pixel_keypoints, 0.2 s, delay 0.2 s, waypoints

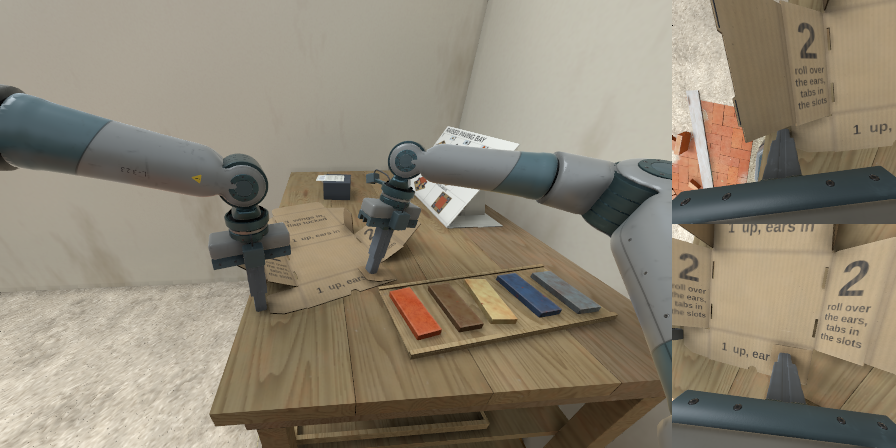R 87 104 577, -22 90 38, 89 3 45, 0. L -155 161 490, -4 89 46, 92 -15 37, 0. Base. Head -8 28. Camera 388, 0 -88 -48

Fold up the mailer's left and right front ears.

R550497505531564503538563503 L422539502434609503424613503 B500500500 E500499
